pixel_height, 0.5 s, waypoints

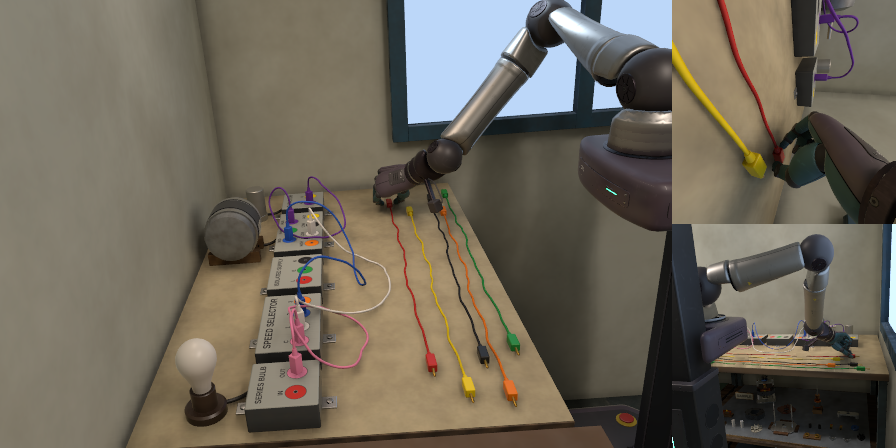R 89 567 1419, -2 68 73, -100 0 -2, 11, tips 14 28 124, 15 65 125, 6 44 74, -10 40 66, -21 39 60. Base. Camera 580, -3 40 92, 100 8 0

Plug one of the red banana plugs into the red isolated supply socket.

R388201014500500500491t501506500i500493500m500500500r500500500l500500500 B500500500
